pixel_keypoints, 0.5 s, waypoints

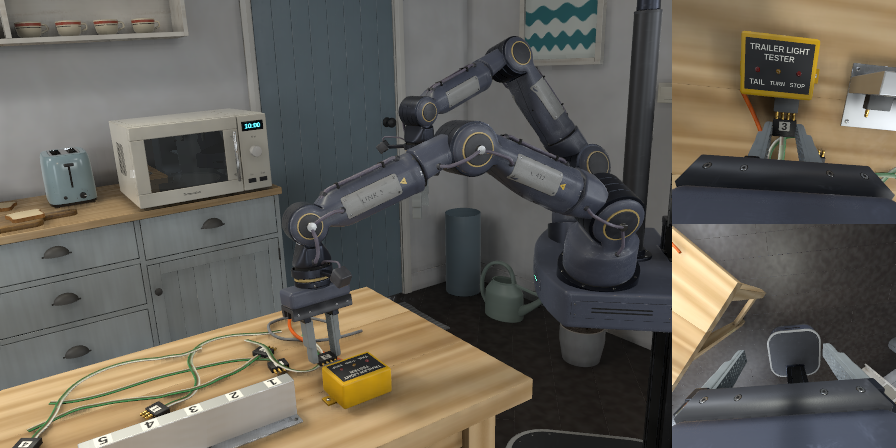R 201 -41 1386, 7 96 28, 27 -28 92, 110. L -20 218 998, 14 98 16, -86 19 -47, 32. Camera 522, -7 -96 -28

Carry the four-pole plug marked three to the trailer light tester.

R582398500580484500587463500 L480590492485694497495690483
